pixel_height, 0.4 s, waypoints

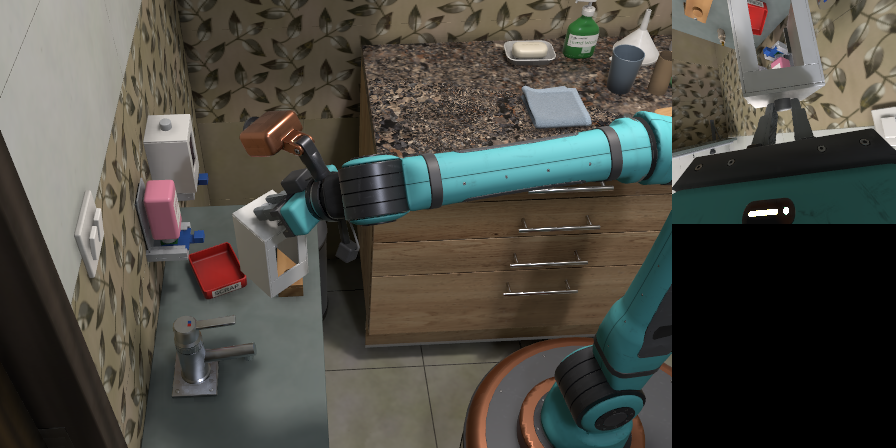R -106 825 839, -68 58 45, -54 1 -84, 21. Camera 1202, 0 72 70, 100 0 0

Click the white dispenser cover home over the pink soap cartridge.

R216145418500439500479
